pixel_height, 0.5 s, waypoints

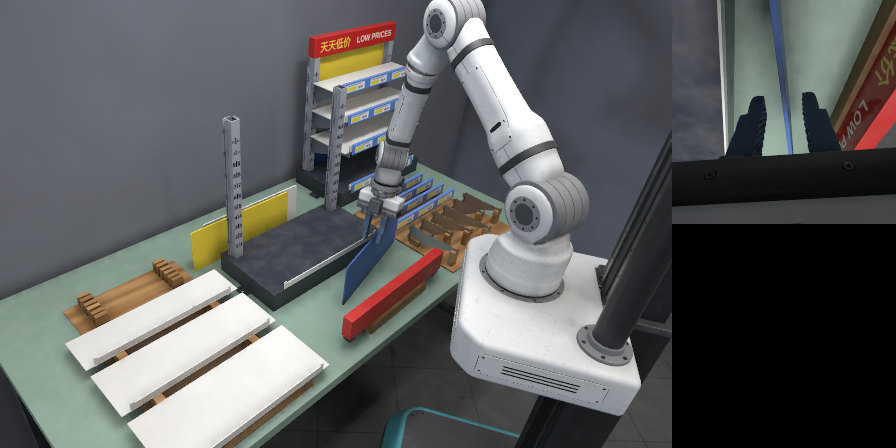R 162 808 1127, -12 97 -21, 88 0 -48, 30. Base. Camera 937, 5 57 82, 100 -8 0

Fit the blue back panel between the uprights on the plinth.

R372243091504500498470 B500500500
